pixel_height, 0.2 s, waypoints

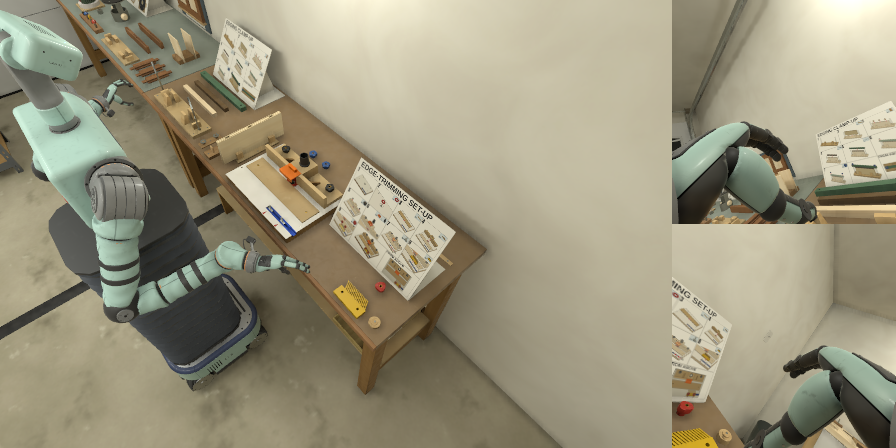R -118 970 569, 73 68 -2, 65 -71 -26, 81, tips 13 -10 103, 18 88 105, 4 90 105. L -854 928 1384, 50 61 61, 0 71 -70, 60, tips 12 -3 104, 18 -76 105, 4 -76 105. Base. Camera 1182, 0 80 61, 100 0 0

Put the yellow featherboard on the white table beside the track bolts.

R296269212500500500500t500500501i500501499m500500500 L130094254500500500501t500500500i500500500m500499500 B493460500
